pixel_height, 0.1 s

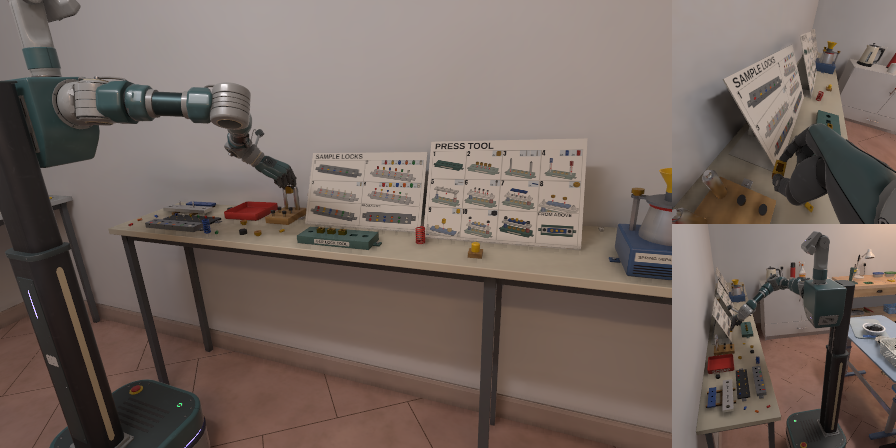R -196 313 1417, 21 88 42, 91 -1 -42, 7, tips 14 33 123, 16 65 124, 7 45 63, -10 43 56, -22 42 51. Base. Camera 457, -2 31 95, 100 8 0

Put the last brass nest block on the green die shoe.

R298188143500500500493t501509497i501491498m500500500r500500501l500500500 B500500500
